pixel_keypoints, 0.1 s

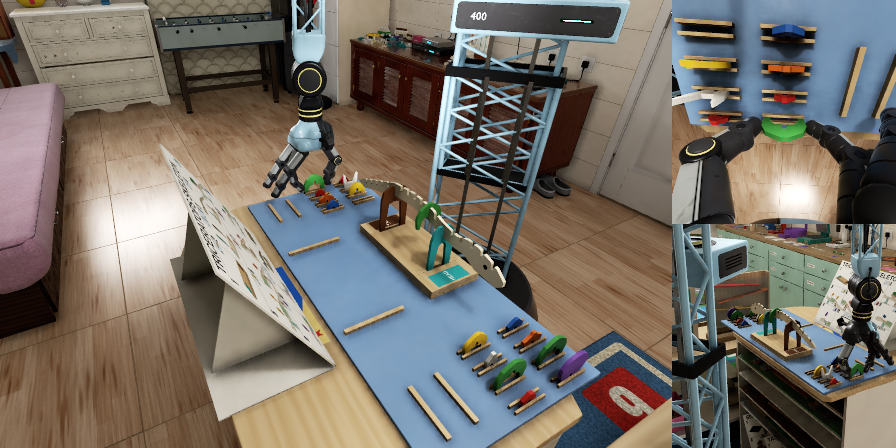R -61 -117 1108, 1 84 55, -88 27 -39, 56, tips 0 -41 176, 30 121 160, 0 38 178, -30 121 160. Base. Camera 1348, -1 -83 -56

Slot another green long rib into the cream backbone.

R475371498486429496467436501t500508498i500492506m500488497r500492506
